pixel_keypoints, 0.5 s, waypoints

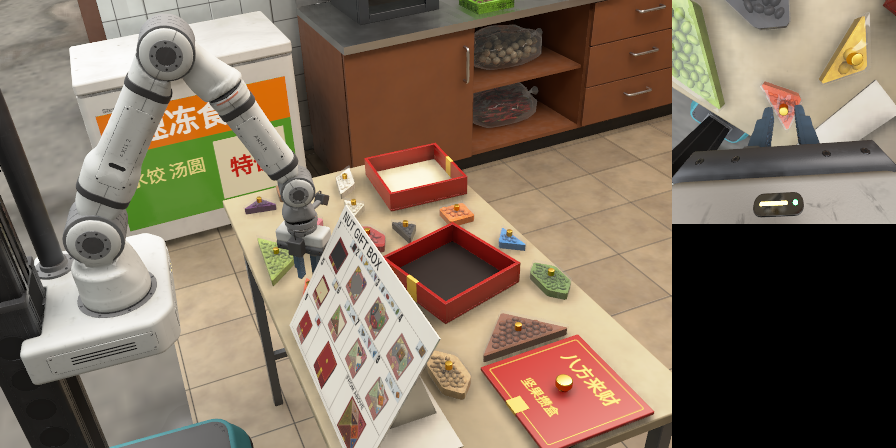R -59 109 1531, 10 83 55, 91 16 -40, 27. Base. Camera 983, -9 -83 -55

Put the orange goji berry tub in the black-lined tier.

R467516507464579507482585507 B500500500
